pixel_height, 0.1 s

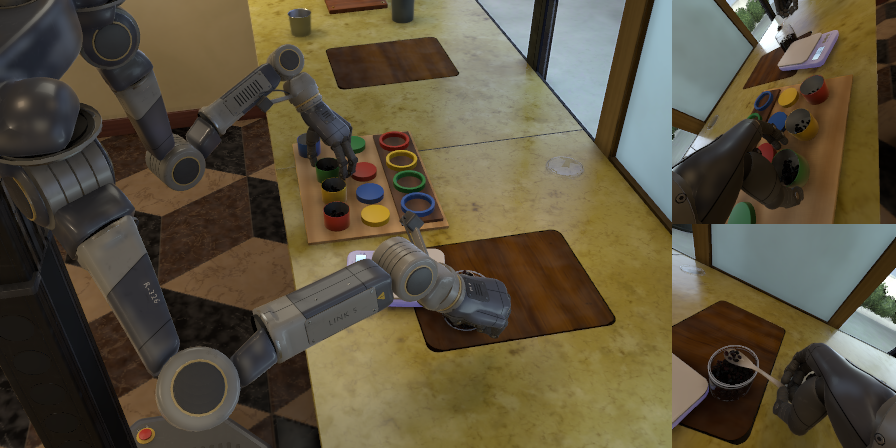R 181 809 739, 5 97 25, 99 -8 9, 0, tips 18 35 106, 19 54 108, 5 34 96, -10 42 59, -22 40 53. L -54 848 1226, 0 100 0, -79 0 61, 66, tips 15 -6 124, 24 -87 126, 7 -87 125, -10 -41 64, -21 -39 58. Base. Camera 887, -3 63 77, 100 5 0

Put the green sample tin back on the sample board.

R477320077t500504498i501496498m500500500r500500500l500500500 L327158058500500500501t500500500i500500500m500499500r500500502l501500501 B500500500
